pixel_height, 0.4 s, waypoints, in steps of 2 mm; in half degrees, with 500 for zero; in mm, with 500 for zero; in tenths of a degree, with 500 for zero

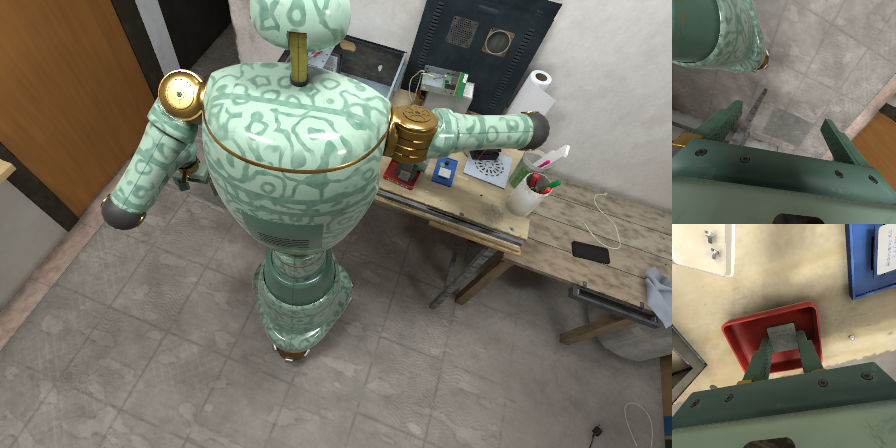R 312 1017 766, 0 100 0, 90 0 -44, 34. L -386 1099 728, 1 100 -1, -99 1 15, 110. Base. Camera 1934, 7 87 48, 100 -8 0

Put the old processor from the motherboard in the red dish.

R404174458500500500515 L198188417 B500500500
